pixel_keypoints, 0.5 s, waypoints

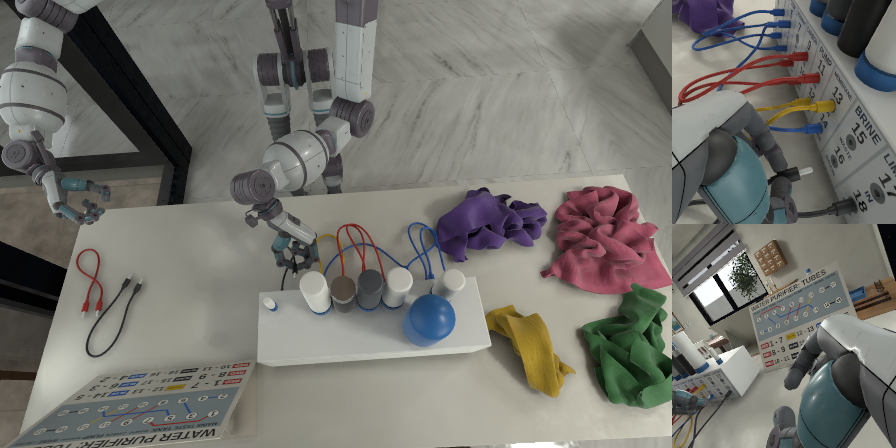R -603 -47 930, 92 20 33, 3 82 -58, 11, tips 24 36 133, 26 81 135, 9 54 93. L -110 119 957, -12 87 48, -98 -2 -20, 0, tips 23 -43 134, 27 -70 137, 9 -56 78. Base. Camera 970, -5 -43 -90

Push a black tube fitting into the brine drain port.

R219457500276464503271481498t499500500i500500500m500500500 L456513521450569520457569519t502486494i502512493m500501501 B500500500
